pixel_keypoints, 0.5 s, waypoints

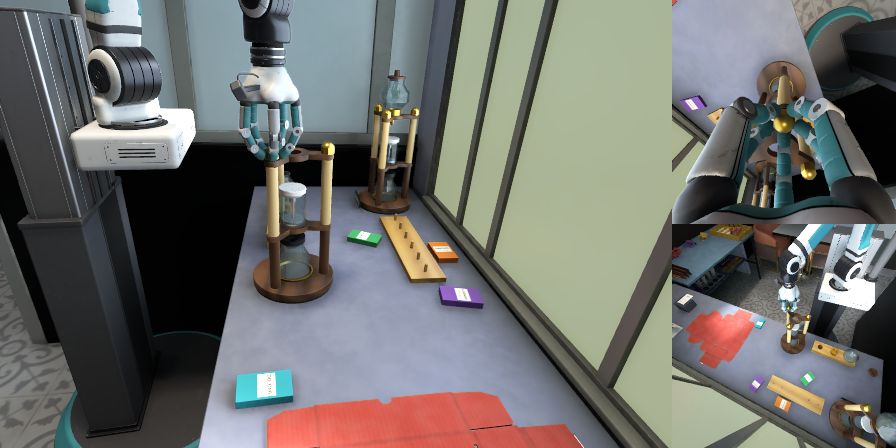R -123 -140 732, -4 90 44, -28 -43 86, 24, tips 0 -20 147, 19 -7 147, 12 16 147, -11 16 147, -19 -6 148. Base. Camera 531, 4 -90 -43

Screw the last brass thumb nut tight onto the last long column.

R433290500429391515440387486t500519491i480507487m487483488r513482486l524506485 B500500500
